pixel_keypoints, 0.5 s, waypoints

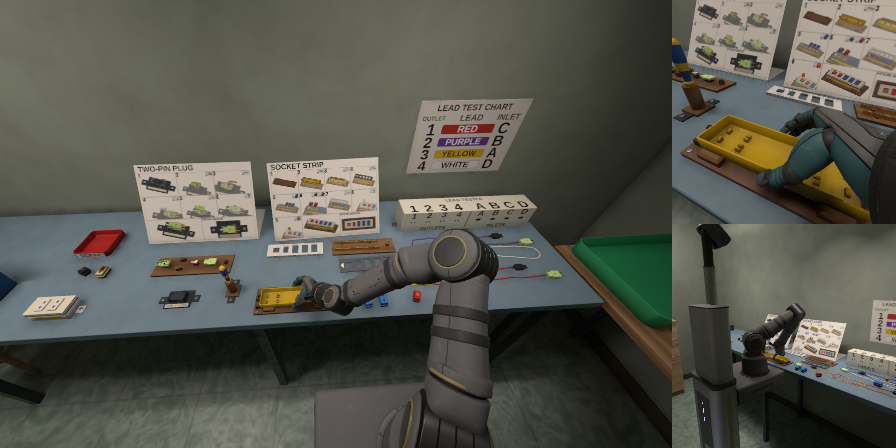R -128 223 784, -64 59 49, -8 -69 72, 59, tips 13 2 105, 18 74 105, 3 74 105. Base. Camera 724, 0 -73 -68

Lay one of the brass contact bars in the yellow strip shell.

R482575496459622491460585500t500495500i500506500m500506500 B500499500
